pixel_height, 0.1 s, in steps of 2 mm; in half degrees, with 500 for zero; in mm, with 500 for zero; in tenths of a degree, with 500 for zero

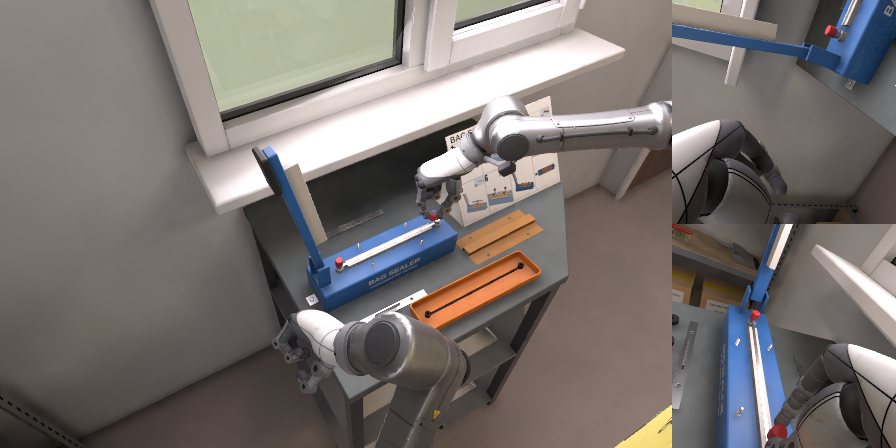R 170 670 640, -1 99 -10, -100 0 7, 3, tips 16 37 134, 17 63 135, 7 49 68, -11 47 60. L -97 634 290, -54 82 -21, 45 7 -89, 9, tips 17 -33 122, 19 -69 123, 6 -47 80, -11 -44 71. Base. Camera 1506, -4 73 68, 100 5 0

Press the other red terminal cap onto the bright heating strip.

R437208418500501500497t501516495i503485495m500500500r500499500 L293367436500500500499t500500500i500501500m500500500r500500499 B500500500
